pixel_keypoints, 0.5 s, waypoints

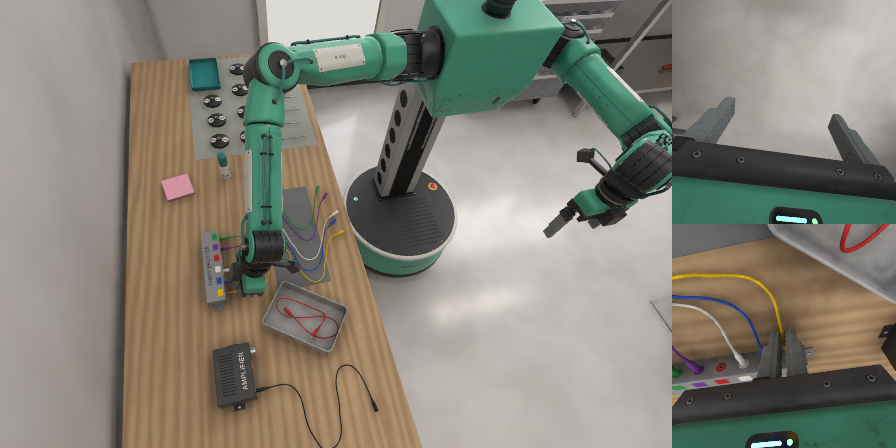R -238 163 950, -41 56 72, 26 83 -49, 6. L 528 6 848, -9 52 85, 96 -17 20, 110. Camera 934, 9 -52 -85

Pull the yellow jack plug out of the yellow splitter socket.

R459479390431519384433529386 L771455501
